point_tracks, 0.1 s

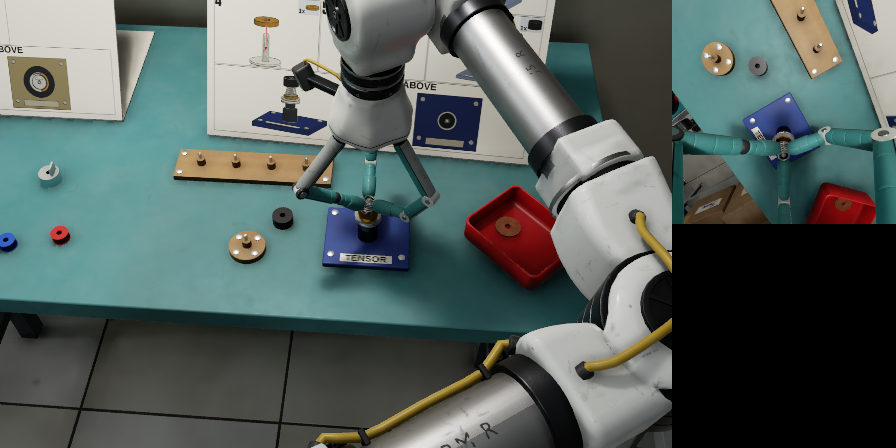R 36 -9 898, 1 62 78, 90 -34 26, 10, tips 0 -11 167, 9 5 167, -11 7 167. Base. Camera 1622, -1 -62 -78
0: (369.2, 141.2, 0.804)
1: (354.8, 219.2, 0.894)
2: (378.5, 210.3, 0.902)
3: (0.000, -0.011, 0.167)
4: (0.009, 0.005, 0.167)
5: (-0.011, 0.007, 0.167)
base: (0.000, 0.000, 0.000)

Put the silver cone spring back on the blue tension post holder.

0: (368.8, 146.0, 0.808)
1: (358.5, 221.5, 0.900)
2: (374.0, 215.6, 0.905)
3: (0.000, -0.008, 0.166)
4: (0.006, 0.003, 0.165)
5: (-0.007, 0.003, 0.163)
